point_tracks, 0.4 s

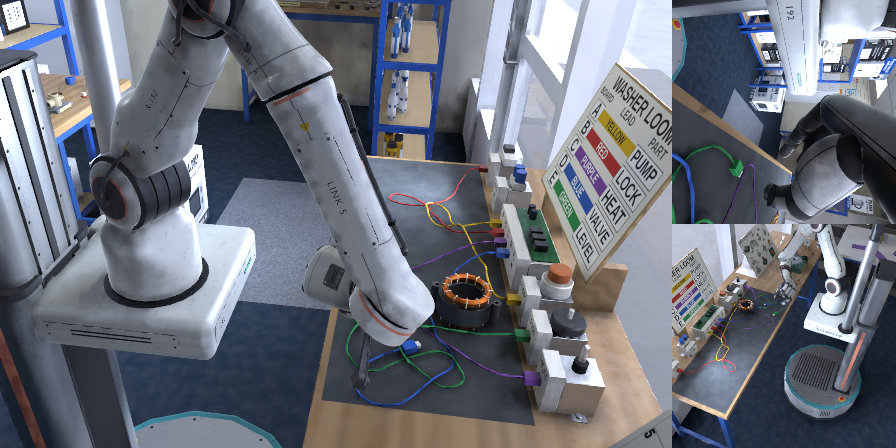R 36 121 963, 35 19 92, -85 -34 40, 27, tips 21 33 177, 22 100 178, 9 62 105, -14 57 94, -30 56 84. Base. Camera 1555, 3 -85 -52
0: (331.1, 286.4, 0.853)
1: (367.4, 297.7, 0.954)
2: (344.2, 287.4, 0.973)
3: (0.021, 0.033, 0.177)
4: (0.022, 0.100, 0.178)
5: (0.009, 0.062, 0.105)
6: (-0.014, 0.057, 0.094)
7: (-0.030, 0.056, 0.084)
base: (0.000, 0.000, 0.000)

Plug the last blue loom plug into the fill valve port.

0: (332.6, 280.6, 0.840)
1: (380.6, 300.7, 0.922)
2: (361.2, 286.3, 0.950)
4: (0.021, 0.100, 0.178)
5: (0.009, 0.062, 0.104)
6: (-0.014, 0.057, 0.093)
